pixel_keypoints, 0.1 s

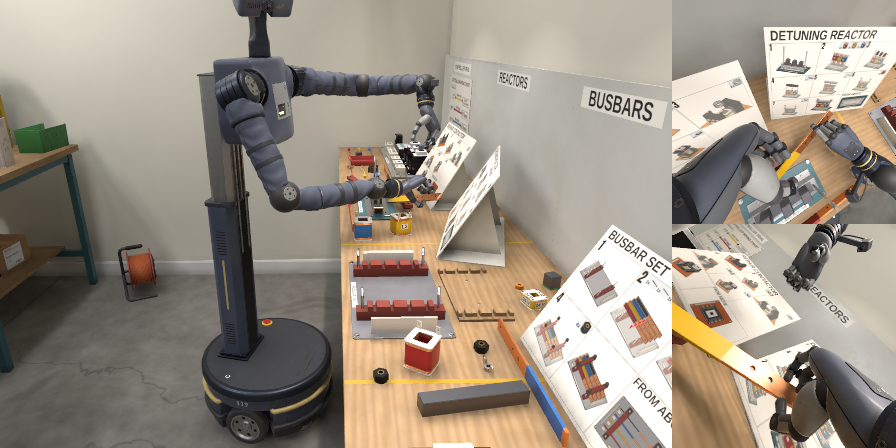R 322 -88 1675, 75 57 34, 53 -82 22, 14, tips 17 26 107, 18 64 109, 6 45 63, -10 43 56, -22 42 51. L 299 -297 1751, -59 79 -15, -79 -60 -8, 28, tips 15 -25 125, 21 -67 125, 4 -68 125, -12 -69 122, -27 -71 109. Base. Camera 1464, -1 -93 -36

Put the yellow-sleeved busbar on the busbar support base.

R568429500590463501593456499t499506497i502486492m500500500r500500500l500500500 L601360525579388521587399521t500493499i500504499m500502500r500502500l500503500 B500500500
